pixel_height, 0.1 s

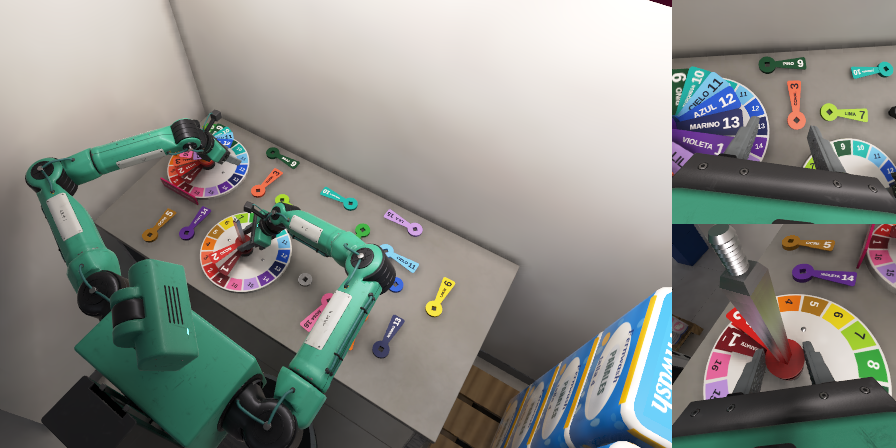R -301 1297 765, -72 69 2, 3 0 100, 48. L -347 1176 1013, 40 84 36, 66 1 -75, 64. Base. Camera 1371, 0 84 54, 100 1 0

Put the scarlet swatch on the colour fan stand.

R243242056500500500493 L239162155500475500500 B500500500
